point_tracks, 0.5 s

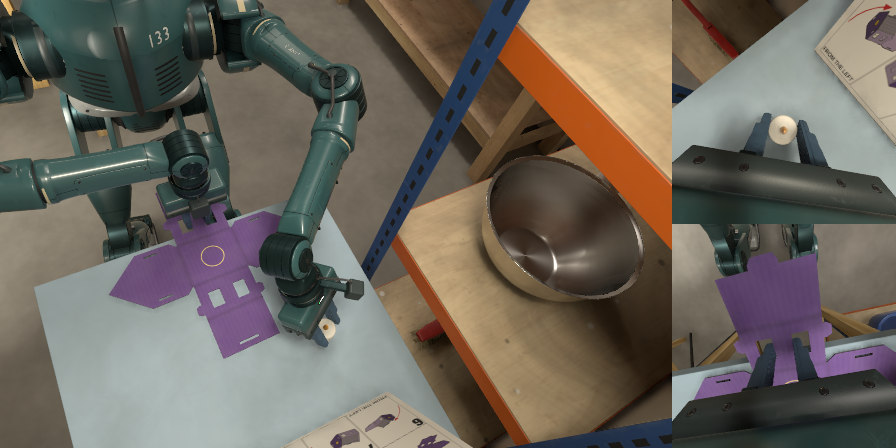R -274 -9 905, -17 49 86, 87 -34 37, 25. L -15 183 799, 27 66 71, -44 73 -52, 36. Base. Camera 824, 16 -50 -85
0: (190.1, 184.2, 0.802)
1: (185.0, 222.2, 0.897)
2: (207.3, 214.5, 0.913)
10: (304.6, 290.1, 0.714)
11: (318.9, 342.0, 0.784)
12: (333.3, 314.7, 0.813)
base: (0.000, 0.000, 0.000)

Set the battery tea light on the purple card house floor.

0: (190.0, 184.2, 0.802)
1: (185.6, 222.0, 0.897)
2: (206.4, 214.9, 0.912)
10: (276.7, 276.2, 0.718)
11: (298.8, 322.8, 0.795)
12: (307.0, 298.2, 0.821)
